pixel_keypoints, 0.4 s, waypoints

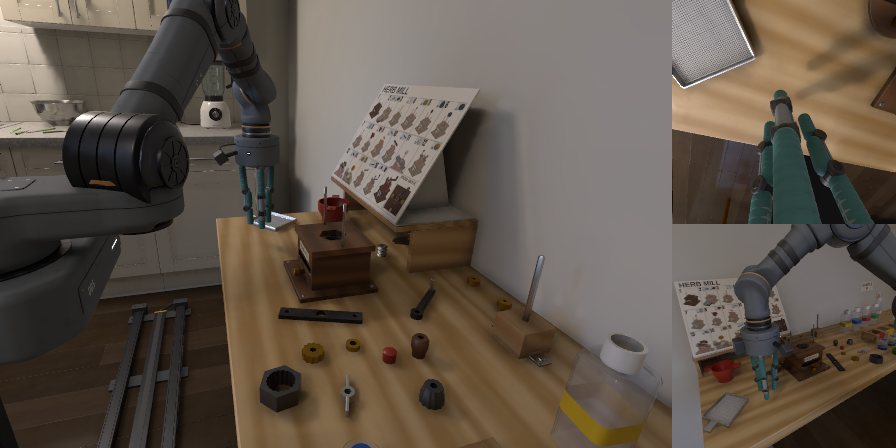R -184 -12 916, -3 93 36, 98 10 -15, 34. Base. Camera 381, 4 -93 -36

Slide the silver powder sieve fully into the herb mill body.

R416405655410465656425470642
